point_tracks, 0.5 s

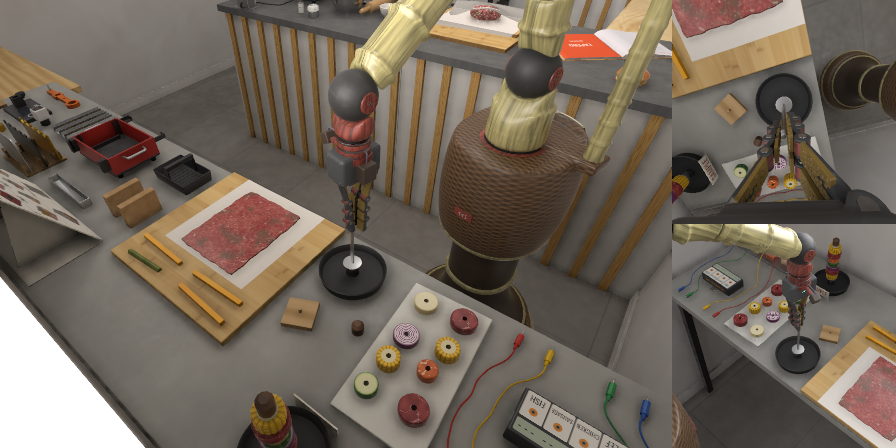R 38 -5 855, 3 73 68, 79 -44 43, 7. Base. Camera 759, -4 -73 -68
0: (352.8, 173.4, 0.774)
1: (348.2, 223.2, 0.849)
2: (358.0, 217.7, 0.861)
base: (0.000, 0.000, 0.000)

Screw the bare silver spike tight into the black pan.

0: (348.5, 173.7, 0.773)
1: (345.4, 219.1, 0.859)
2: (353.8, 222.2, 0.851)
